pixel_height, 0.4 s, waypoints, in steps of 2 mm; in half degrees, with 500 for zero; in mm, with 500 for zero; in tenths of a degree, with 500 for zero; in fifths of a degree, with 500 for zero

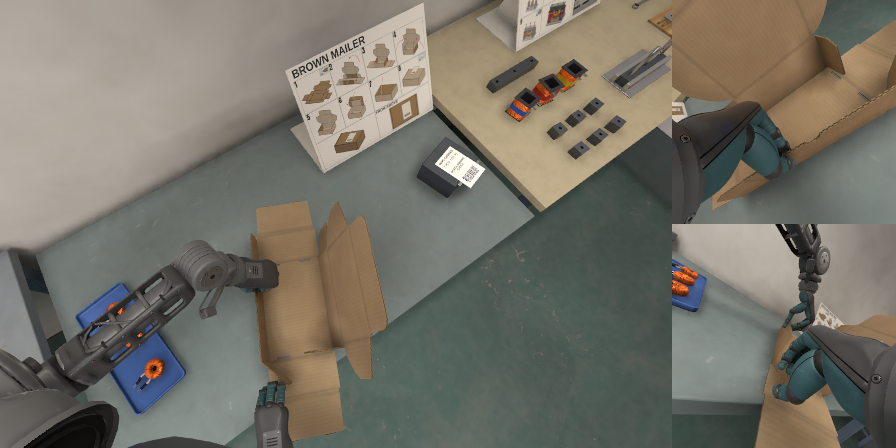R -140 816 -95, -7 91 42, -16 -42 89, 25, tips 15 27 124, 21 66 125, 4 67 125, -12 67 122. L -180 798 147, -20 98 -3, -96 -20 -18, 0, tips 15 -31 123, 20 -42 123, 3 -44 123, -12 -44 121. Base. Head 26 69. Camera 1639, 0 93 36, 100 0 0

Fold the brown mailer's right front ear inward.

R282375410496500500500i500500500m500500500r500500500 L260288416500500500500t503470488i499512494m502506497r501502499 B500500500
